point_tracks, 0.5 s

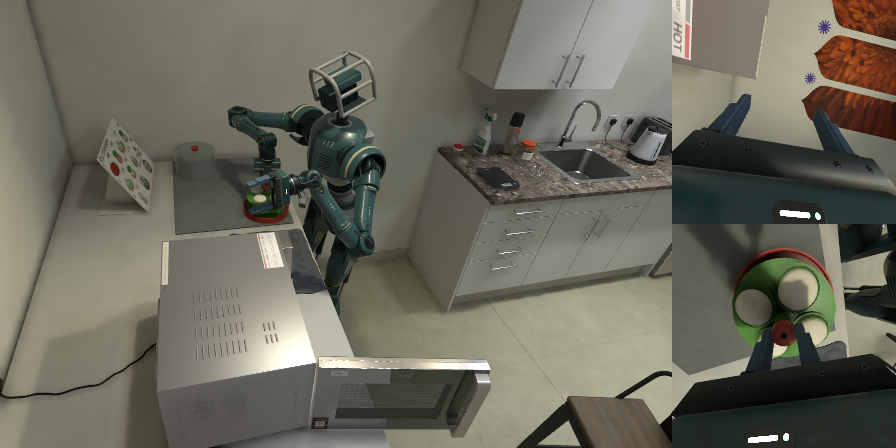R -304 -174 1896, -11 80 59, 98 -1 21, 31. L -258 -80 1332, -83 32 -45, 3 -79 -62, 88. Base. Camera 2056, 11 -80 -59
0: (266.3, 159.0, 1.826)
1: (259.9, 183.3, 1.891)
2: (271.6, 183.4, 1.901)
10: (285.6, 185.8, 1.386)
11: (249.5, 182.2, 1.299)
12: (252.8, 211.0, 1.365)
base: (0.000, 0.000, 0.000)

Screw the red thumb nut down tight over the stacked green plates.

0: (266.3, 160.1, 1.829)
1: (262.2, 184.3, 1.896)
2: (269.3, 184.4, 1.902)
